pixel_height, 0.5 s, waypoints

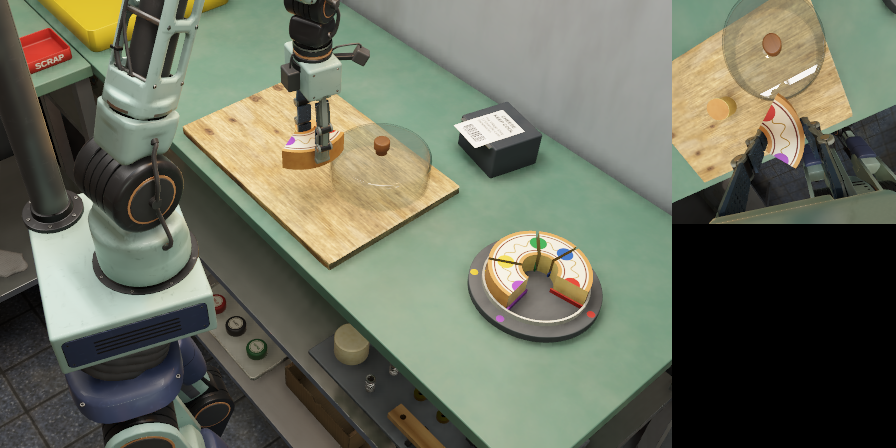R -27 909 1106, 0 100 1, 46 1 -89, 58. Base. Camera 1054, 1 71 70, 100 -1 0

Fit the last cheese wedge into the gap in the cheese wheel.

R409185146499519499494 B500500500
